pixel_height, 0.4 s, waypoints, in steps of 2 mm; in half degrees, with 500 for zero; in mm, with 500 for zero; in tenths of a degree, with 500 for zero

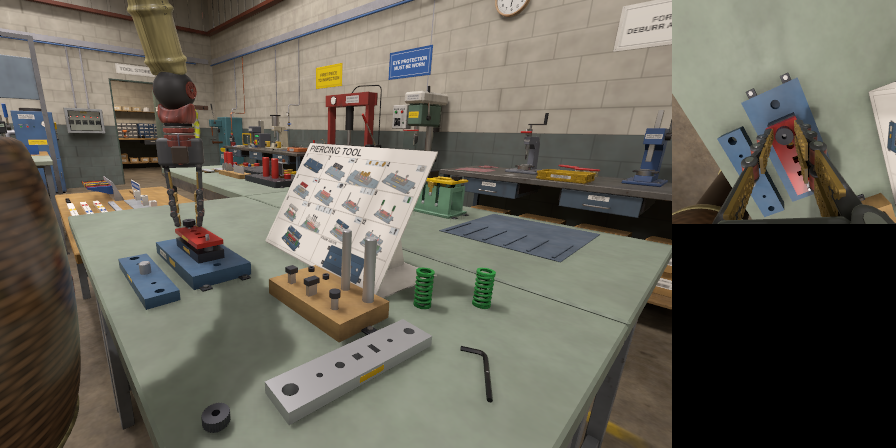R -343 200 768, 0 100 1, 94 -1 34, 33. Base. Camera 1178, 1 26 96, 100 -2 0

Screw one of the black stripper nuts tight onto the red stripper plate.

R187216489500397500500 B500500500
